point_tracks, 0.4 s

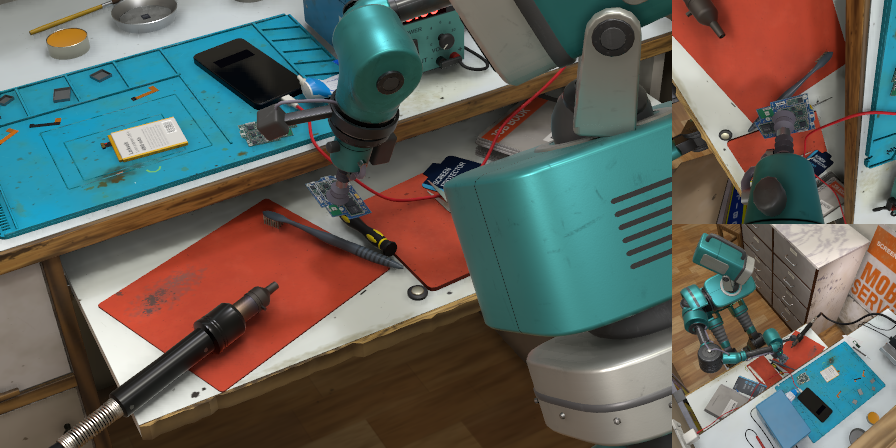R 1 -28 1178, -22 69 69, -46 -70 55, 0. Camera 772, -7 -79 -61
0: (362.7, 109.9, 1.095)
1: (340.5, 203.0, 1.172)
2: (331.8, 190.0, 1.183)

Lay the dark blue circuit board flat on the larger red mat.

0: (305.1, 145.6, 1.091)
1: (268.3, 227.5, 1.171)
2: (259.4, 212.7, 1.179)
